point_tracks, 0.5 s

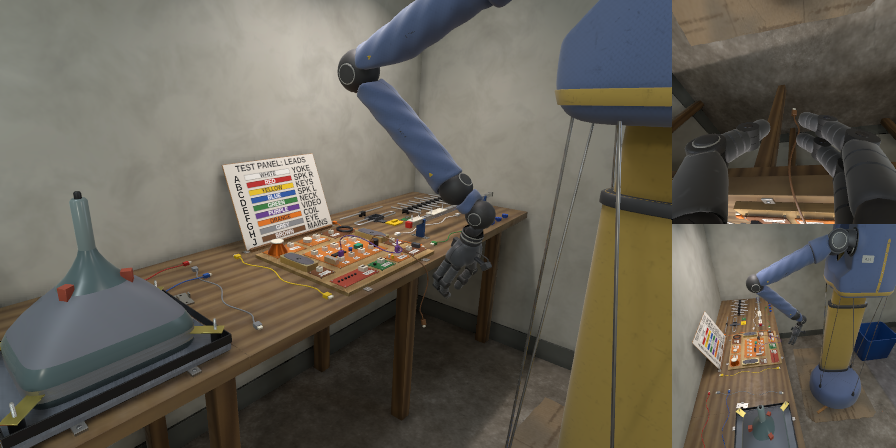R 348 188 1267, -13 80 58, -86 20 -47, 36, tips 0 -30 177, 15 29 178, -15 28 179. Base. Camera 1232, 0 -96 -29
0: (462.7, 255.1, 1.197)
1: (457.4, 282.9, 1.280)
2: (443.7, 288.0, 1.254)
3: (0.000, -0.030, 0.177)
4: (0.015, 0.029, 0.178)
5: (-0.015, 0.028, 0.179)
base: (0.000, 0.000, 0.000)

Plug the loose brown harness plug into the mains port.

0: (454.4, 256.7, 1.229)
1: (447.3, 284.9, 1.309)
2: (432.4, 286.9, 1.286)
4: (0.015, 0.028, 0.178)
